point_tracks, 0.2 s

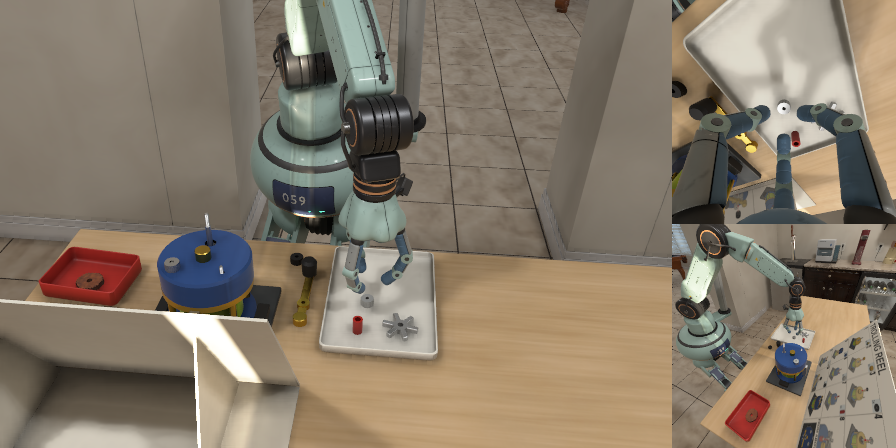R 50 78 945, -1 82 57, 43 52 -74, 36, tips 0 -27 146, 22 13 146, -23 13 147. Base. Camera 661, 0 -82 -57
0: (371.6, 208.7, 0.877)
1: (359.4, 264.0, 0.966)
2: (376.8, 285.5, 0.924)
3: (0.000, -0.027, 0.146)
4: (0.022, 0.013, 0.146)
5: (-0.023, 0.013, 0.147)
base: (0.000, 0.000, 0.000)

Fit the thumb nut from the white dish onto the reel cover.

0: (370.5, 218.5, 0.886)
1: (358.5, 272.4, 0.976)
2: (375.7, 294.1, 0.934)
4: (0.023, 0.013, 0.146)
